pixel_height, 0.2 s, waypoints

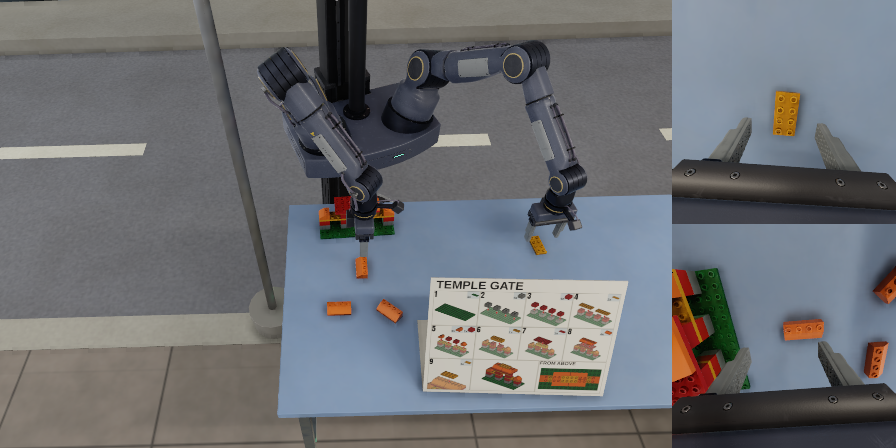R 49 1089 847, 0 100 1, 2 1 -100, 78. L 564 1136 894, 0 100 0, -99 0 -15, 74. Base. Camera 1185, -2 77 64, 100 2 0

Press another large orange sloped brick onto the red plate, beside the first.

R360254061499500500500 L541234049
